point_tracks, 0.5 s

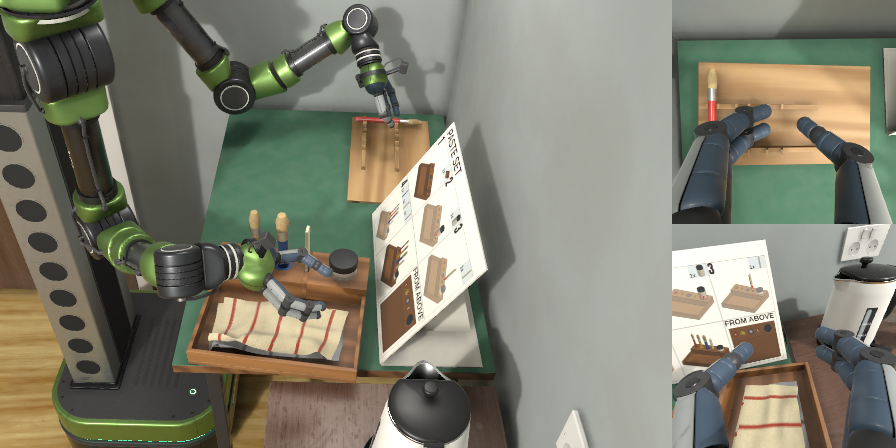R -28 110 1112, 92 37 11, -18 66 -73, 69, tips 0 -44 145, 12 42 147, -12 43 146. L 136 -265 1627, 39 72 57, -13 66 -74, 28, tips 0 23 145, 12 -22 147, -12 -22 146. Base. Camera 1017, 3 -74 -67
0: (251.6, 262.6, 1.099)
1: (323.2, 269.7, 1.144)
2: (312.9, 308.3, 1.079)
3: (0.000, -0.044, 0.145)
4: (0.012, 0.042, 0.147)
5: (-0.012, 0.043, 0.146)
10: (372.7, 74.4, 1.558)
11: (389.2, 121.0, 1.609)
12: (390.6, 110.6, 1.645)
13: (0.000, 0.023, 0.145)
14: (0.012, -0.022, 0.147)
15: (-0.012, -0.022, 0.146)
base: (0.000, 0.000, 0.000)

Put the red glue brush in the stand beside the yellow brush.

0: (251.6, 262.5, 1.099)
1: (323.3, 269.5, 1.145)
2: (312.8, 308.4, 1.079)
3: (0.000, -0.045, 0.145)
4: (0.012, 0.043, 0.147)
10: (409.9, 60.6, 1.627)
11: (407.8, 104.6, 1.705)
12: (407.7, 92.5, 1.735)
15: (-0.012, -0.021, 0.146)
